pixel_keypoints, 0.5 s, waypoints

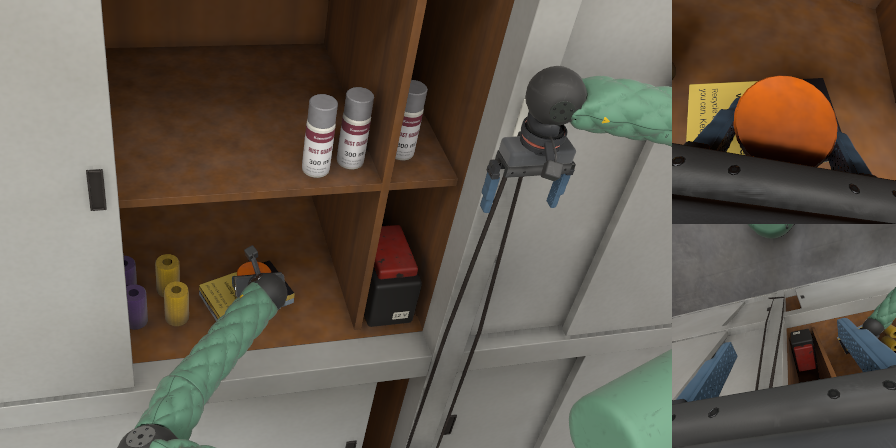R 305 -37 1370, -11 74 67, -97 7 -24, 110. L -200 134 2006, -24 -8 97, 97 -8 23, 79. Camera 1548, 11 -74 -67

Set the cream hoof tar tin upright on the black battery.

R701379500717461500646469500 L489623437495606440458611441
